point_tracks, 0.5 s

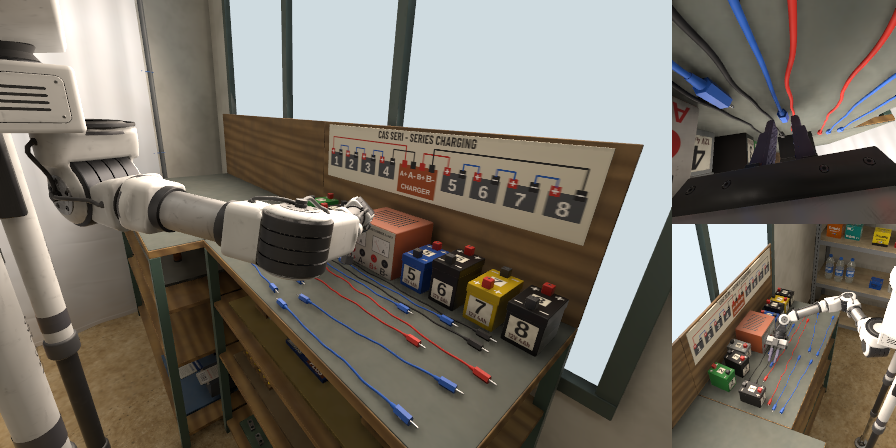R -55 75 923, -48 45 75, -77 20 -61, 21. Base. Camera 410, 4 -94 -33
0: (336.1, 230.8, 0.833)
1: (322.0, 246.8, 0.936)
2: (310.9, 250.1, 0.911)
base: (0.000, 0.000, 0.000)

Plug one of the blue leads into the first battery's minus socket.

0: (335.2, 233.3, 0.844)
1: (321.4, 248.8, 0.946)
2: (310.5, 252.2, 0.922)
